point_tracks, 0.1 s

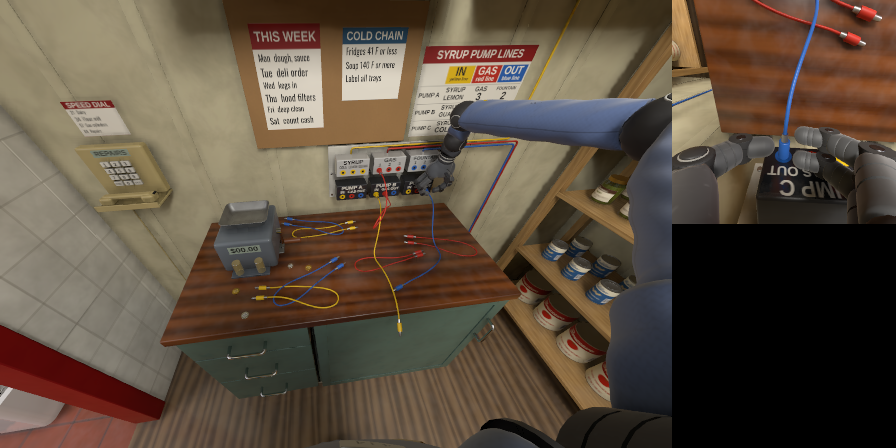R 425 -146 1021, -2 59 81, -99 9 -9, 21, tips 0 -23 159, 15 21 160, -15 21 160. Base. Camera 1605, 0 -76 -66
0: (438.6, 170.4, 0.924)
1: (432.6, 190.6, 1.023)
2: (423.9, 191.3, 1.019)
3: (0.000, -0.023, 0.159)
4: (0.015, 0.021, 0.160)
5: (-0.015, 0.021, 0.160)
base: (0.000, 0.000, 0.000)

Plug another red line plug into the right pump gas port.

0: (443.2, 168.9, 0.893)
1: (436.2, 190.1, 0.991)
2: (427.6, 190.9, 0.986)
